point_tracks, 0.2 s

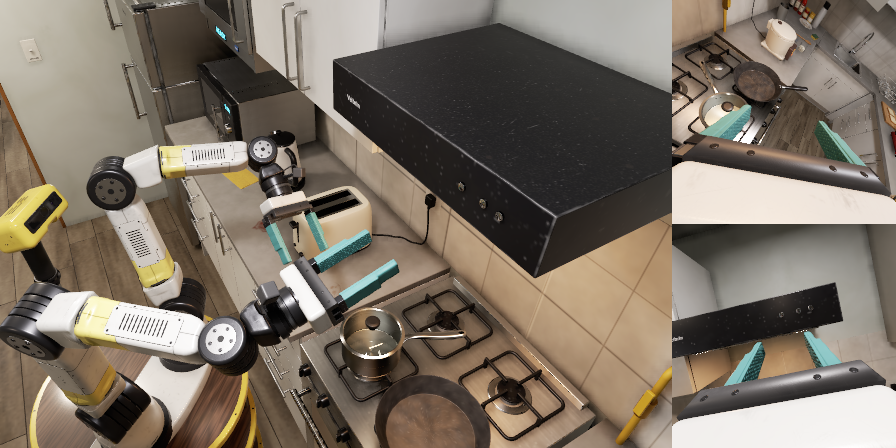R 63 46 781, 84 -51 17, 47 56 -68, 68. L -74 66 1196, 41 90 -12, -68 22 -70, 110. Camera 2146, -1 -77 -64
0: (309.7, 294.0, 0.761)
1: (360.8, 236.3, 0.811)
2: (390.9, 270.4, 0.751)
10: (284.0, 205.5, 1.210)
11: (283.5, 258.0, 1.150)
12: (323.1, 244.1, 1.241)

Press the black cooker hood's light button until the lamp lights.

0: (300.0, 305.3, 0.764)
1: (346.8, 241.6, 0.824)
2: (386.1, 288.2, 0.744)
10: (283.9, 205.6, 1.210)
11: (283.5, 258.0, 1.150)
12: (323.2, 244.0, 1.241)
